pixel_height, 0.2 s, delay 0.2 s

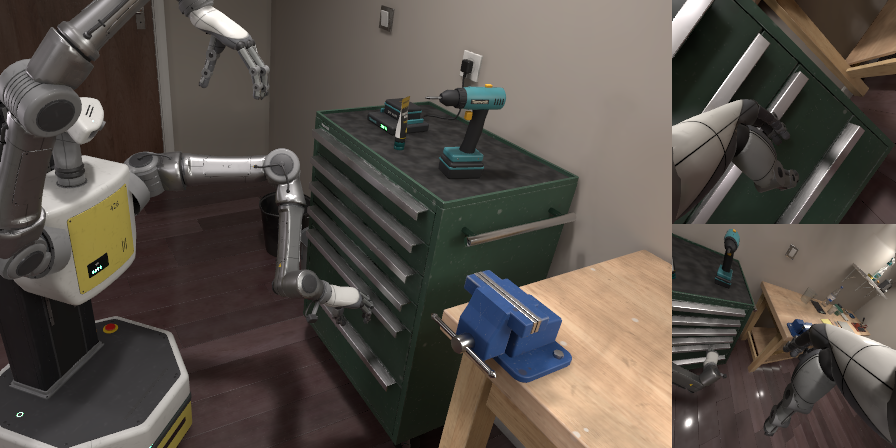R -178 308 1062, 0 100 0, 95 0 -30, 104, tips 9 -10 133, 25 112 135, 7 113 135, -11 113 131. L 134 1019 1232, 26 92 29, -94 31 -13, 50, tips 13 -18 134, 25 -84 136, 6 -84 135, -11 -87 131. Camera 1163, 4 49 87, 100 -8 0

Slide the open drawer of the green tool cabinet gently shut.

R232084856500500500500 L355319145500500500499t500500500i500500500m500500500r500502500
